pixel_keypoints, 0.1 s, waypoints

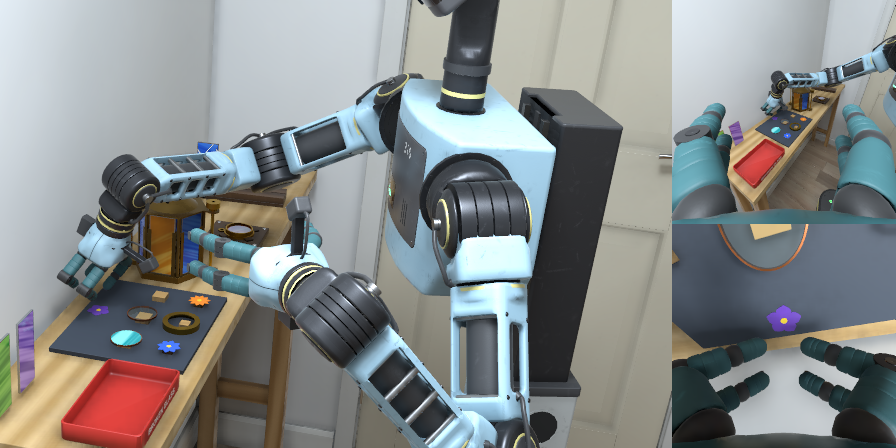R -404 110 1557, -42 78 46, -36 33 -88, 27, tips 19 -22 109, 19 21 109, -19 22 109, -19 -22 109. L -93 28 1080, -45 -28 85, 89 -6 45, 112, tips 19 66 131, 19 -66 131, -19 -66 131, -19 66 131. Base. Camera 1632, 10 -92 -38

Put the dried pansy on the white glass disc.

R276518501260596500245610503t500499500i500500500m500499499r500501499 L461587501470529500362541500 B500500500
